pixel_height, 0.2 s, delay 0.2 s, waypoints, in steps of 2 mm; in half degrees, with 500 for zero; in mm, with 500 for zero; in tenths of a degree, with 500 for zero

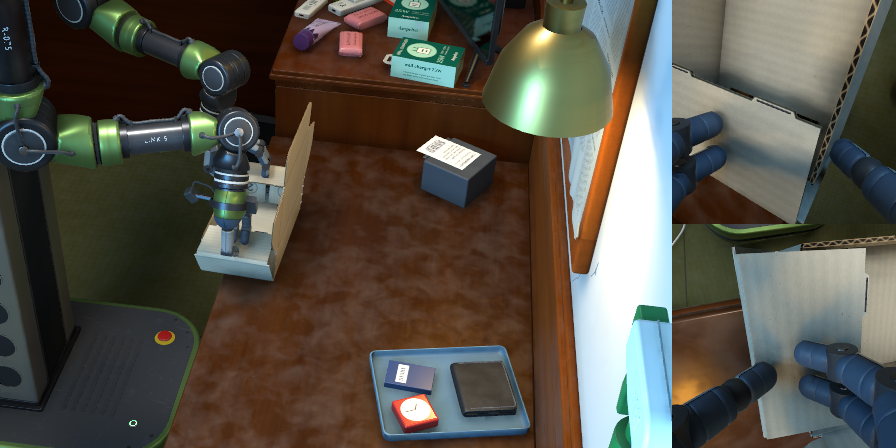R -133 1165 1439, 4 98 21, 18 -21 96, 12, tips 0 -13 142, 12 15 145, -12 16 145. L -137 1186 1689, 44 90 -3, -90 44 4, 66, tips 0 38 145, 12 -46 146, -12 -44 146. Base. Camera 1955, 3 61 79, 100 -4 0

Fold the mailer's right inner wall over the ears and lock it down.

R236248390500500500502t500498501i500499501m500501500 L243177380501500504486t500498500i500508501m500508500 B500500500
